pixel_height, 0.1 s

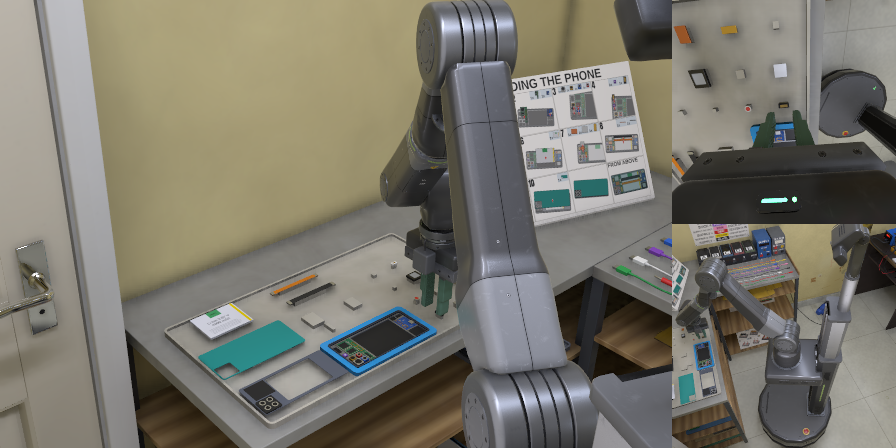R 175 826 1232, 0 100 -1, 64 0 -77, 24. Base. Camera 866, 1 48 88, 100 -1 0

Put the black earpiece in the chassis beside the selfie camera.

R440301037500500500500 B500500500
